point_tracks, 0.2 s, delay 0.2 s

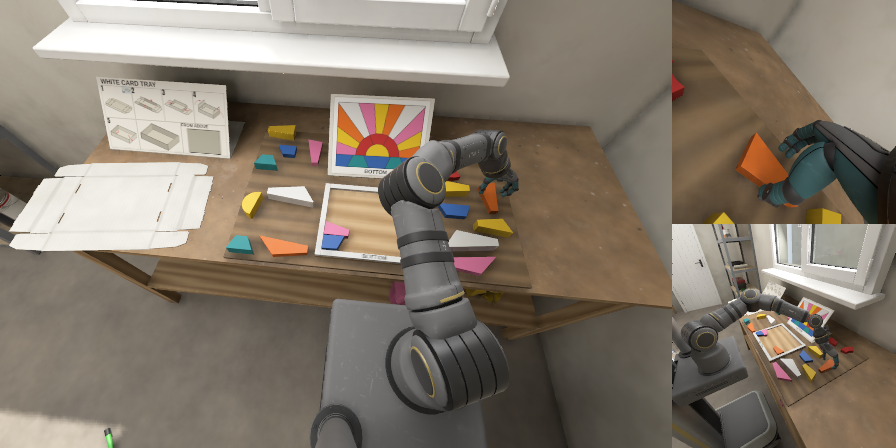R 457 -96 810, 0 51 86, 100 3 -2, 48, tips 13 9 105, 18 70 106, 3 70 105. Base. Camera 692, 0 -51 -86
0: (514.8, 161.3, 0.706)
1: (480.1, 189.8, 0.810)
2: (503.8, 190.5, 0.809)
3: (0.013, 0.009, 0.105)
4: (0.018, 0.070, 0.106)
5: (0.003, 0.070, 0.105)
base: (0.000, 0.000, 0.000)

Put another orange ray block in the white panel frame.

0: (510.6, 166.4, 0.723)
1: (477.1, 193.7, 0.827)
2: (500.3, 194.4, 0.825)
